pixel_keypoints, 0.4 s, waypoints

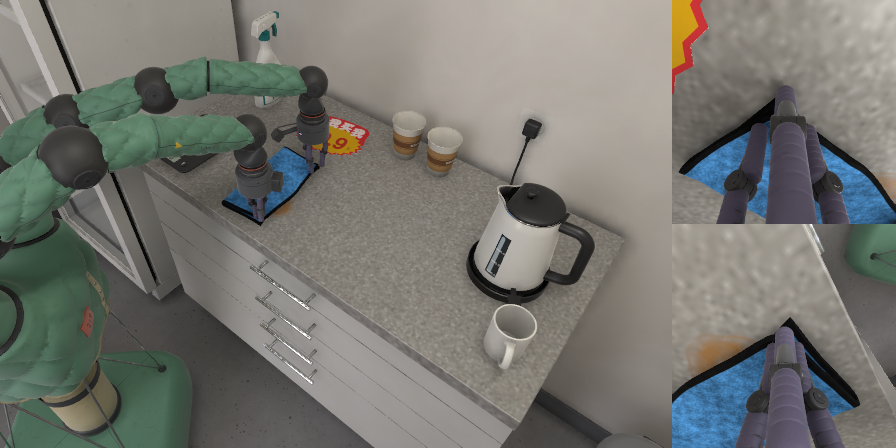R -184 -23 1222, -1 68 73, -63 56 -53, 5. L -59 -163 1356, -1 68 73, 68 54 -49, 31. Camera 906, 2 -68 -73

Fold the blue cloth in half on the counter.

R418429500431476506416494495 L476353500482414502472402499
